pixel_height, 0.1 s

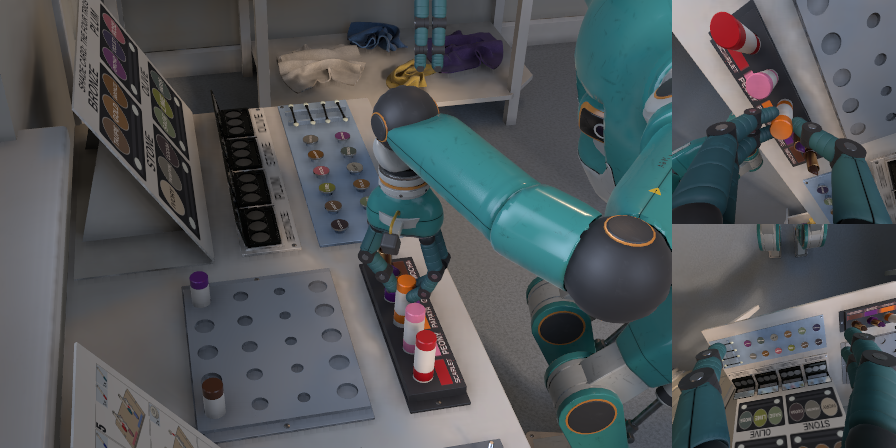R 126 561 1182, 0 100 0, 0 0 -100, 126, tips 0 -75 146, 12 74 147, -12 74 147. L 87 742 863, 4 100 -1, -94 4 33, 12, tips 0 15 144, 12 -13 146, -12 -15 146. Camera 816, 0 60 80, 100 0 0

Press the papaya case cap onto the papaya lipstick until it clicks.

R424035256 L403286070500500500488t500493497i500506498m500506498
